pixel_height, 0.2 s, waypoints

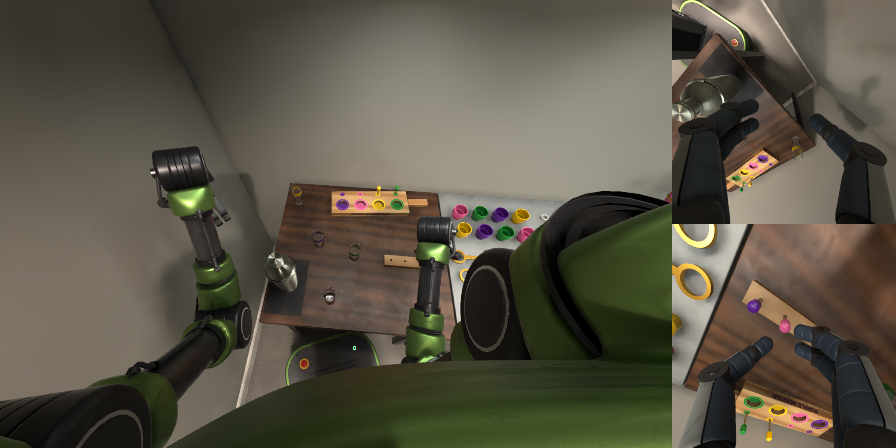R 304 765 334, 0 100 0, -82 1 -58, 23, tips 0 -21 146, 12 19 147, -12 19 147. L -326 563 365, 0 100 0, -66 0 75, 56, tips 0 37 146, 12 -35 146, -12 -35 146. Base. Head -15 60. Camera 885, 0 87 50, 100 0 0

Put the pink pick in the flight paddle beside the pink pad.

R425251113t500501500i500500500m500500500 L214210322500500500501t500500499i500499500m500499500
